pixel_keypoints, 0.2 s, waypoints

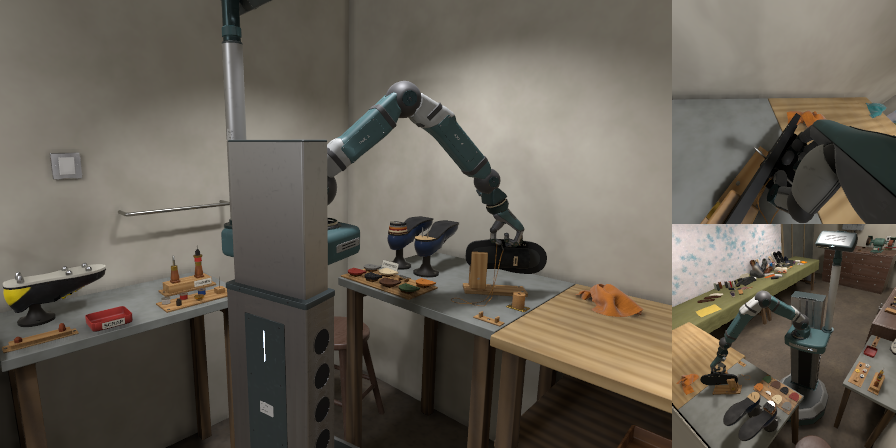R 533 74 1367, -15 89 42, 97 22 -10, 5, tips 18 33 106, 18 61 108, 6 44 71. Base. Camera 495, 0 -98 -19

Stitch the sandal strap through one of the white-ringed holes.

R675482497659533496670535496t500500501i500500500m500500502 B500500500
